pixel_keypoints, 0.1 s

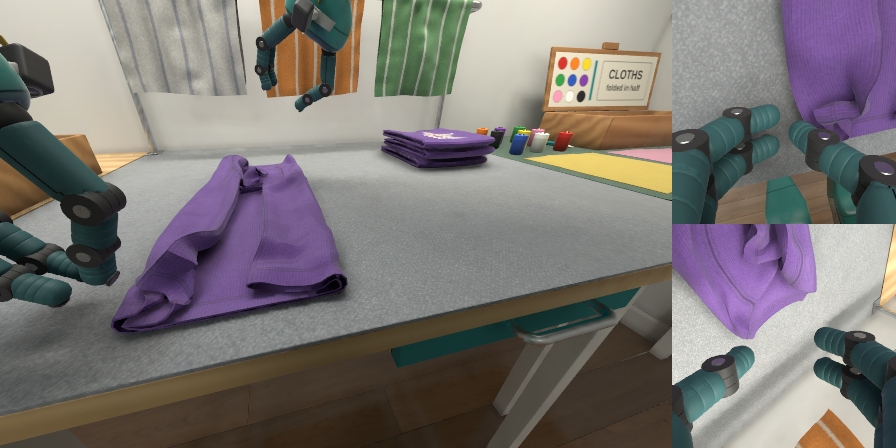R -81 -219 394, -53 51 67, -82 -51 -26, 40, tips 0 -29 146, 12 28 147, -12 28 146. L -173 30 160, 20 83 52, 98 -22 -1, 5, tips 0 12 146, 12 -11 146, -12 -10 146. Base. Head -15 28. Camera 919, 0 -88 -47

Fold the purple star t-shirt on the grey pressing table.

R489186511470328494435293483t500500500i500501501m500500500 L088243501262558500219574500t500500500i500500500m500500500 B500500500
